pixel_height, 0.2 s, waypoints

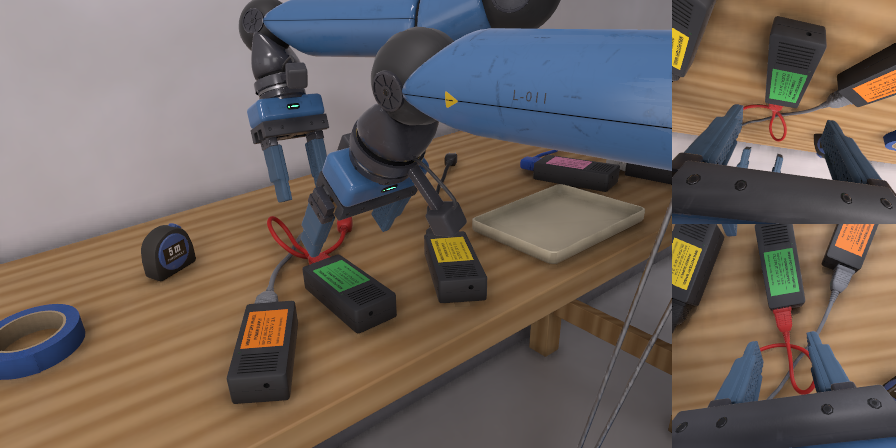R -68 250 672, 13 92 -37, -85 -8 -51, 50. L -9 255 541, -31 81 50, -85 0 -52, 86. Base. Camera 363, -4 42 91, 100 9 0

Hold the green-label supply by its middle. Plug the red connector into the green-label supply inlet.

done
